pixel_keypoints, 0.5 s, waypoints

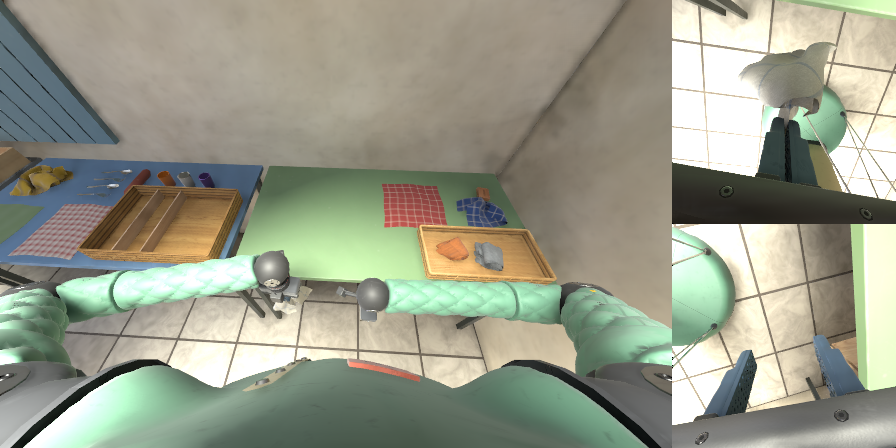R 99 284 778, 0 46 89, 5 -89 46, 56. L -163 240 737, 0 61 79, 99 11 -9, 2. Base. Head 0 52. Camera 1650, 0 -61 -79

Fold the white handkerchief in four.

R531610488 L442583487451606489448604488 B500500500 E501500
